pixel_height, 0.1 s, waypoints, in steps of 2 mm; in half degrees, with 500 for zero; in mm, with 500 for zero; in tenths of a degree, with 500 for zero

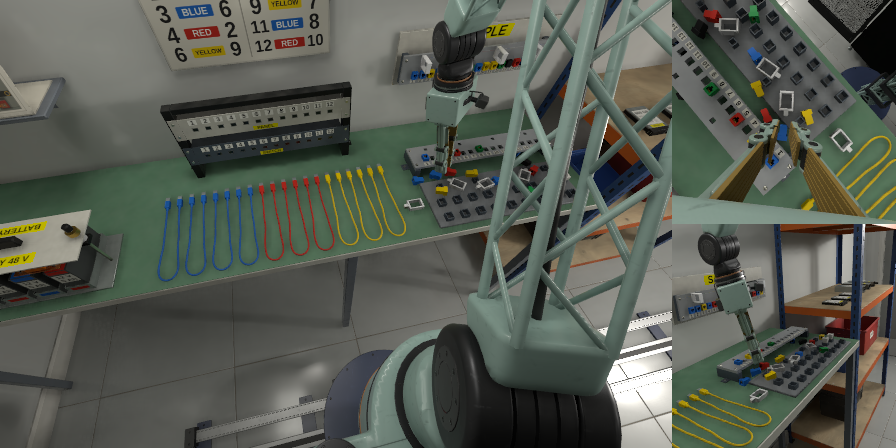R 324 655 647, 18 98 -13, -58 0 -81, 22. Base. Camera 1579, 0 84 55, 100 0 0

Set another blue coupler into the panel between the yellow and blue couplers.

R442163459500500500500 B500500500
